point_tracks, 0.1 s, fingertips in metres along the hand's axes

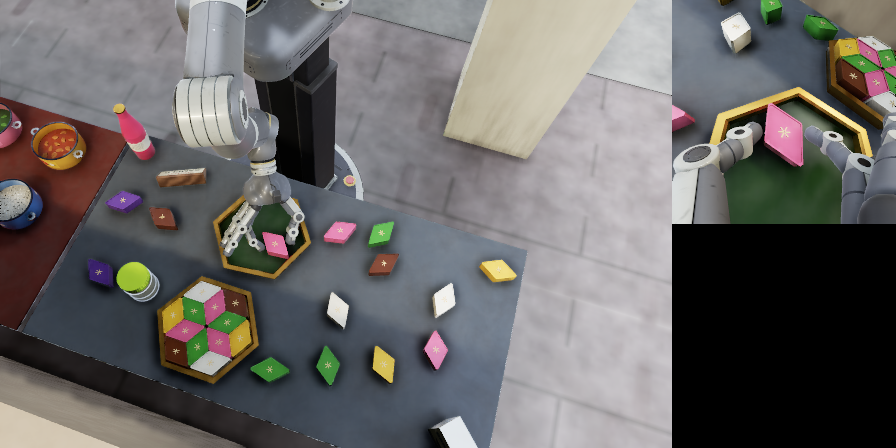R -154 40 1278, 10 93 34, -94 20 -28, 54, tips 0 -40 176, 30 120 161, 0 37 178, -30 120 161. Camera 2034, 2 -40 -92
0: (266.6, 193.2, 1.237)
1: (287.9, 235.8, 1.288)
2: (259.0, 242.0, 1.268)
3 thumb: (0.000, -0.040, 0.176)
4 index: (0.030, 0.120, 0.161)
5 middle: (0.000, 0.037, 0.178)
6 ring: (-0.030, 0.120, 0.161)

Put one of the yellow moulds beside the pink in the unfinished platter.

0: (266.6, 191.0, 1.221)
1: (288.2, 234.2, 1.272)
2: (258.8, 240.5, 1.252)
3 thumb: (0.000, -0.041, 0.176)
4 index: (0.030, 0.124, 0.157)
5 middle: (0.000, 0.038, 0.178)
6 ring: (-0.030, 0.124, 0.157)
